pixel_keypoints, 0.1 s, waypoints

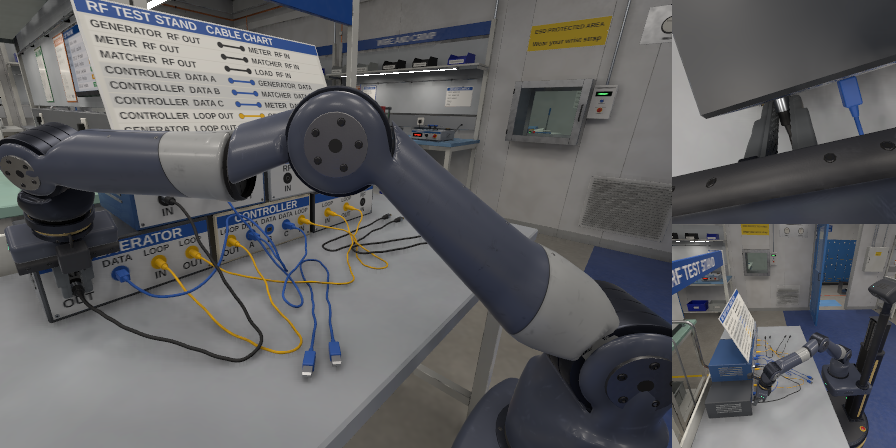R -399 95 502, -32 76 57, 69 -23 69, 15. Base. Camera 319, 2 -94 -33

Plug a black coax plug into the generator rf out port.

R230502502232594509253585497 B500500500
